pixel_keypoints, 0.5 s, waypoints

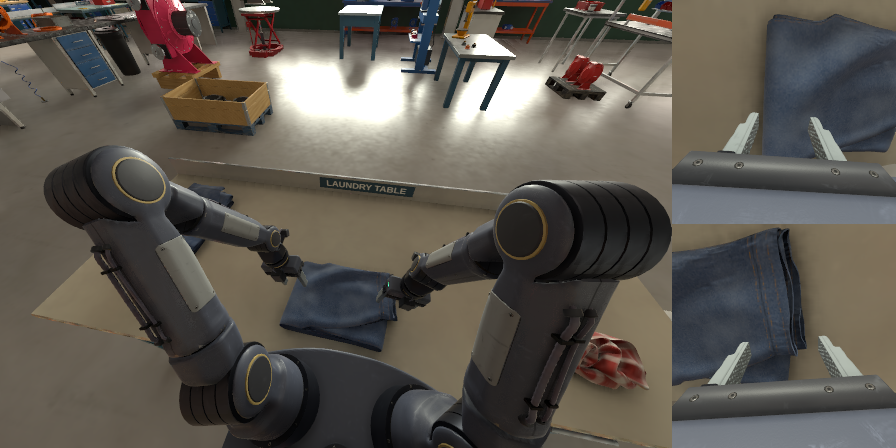R 178 241 687, -17 60 78, 96 27 1, 84. L -135 188 730, 23 68 70, 95 -1 -31, 62. Base. Head 11 49. Camera 1581, 0 -66 -75

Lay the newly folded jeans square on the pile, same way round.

R566603563535617549566630553 L445570551471599545450596545
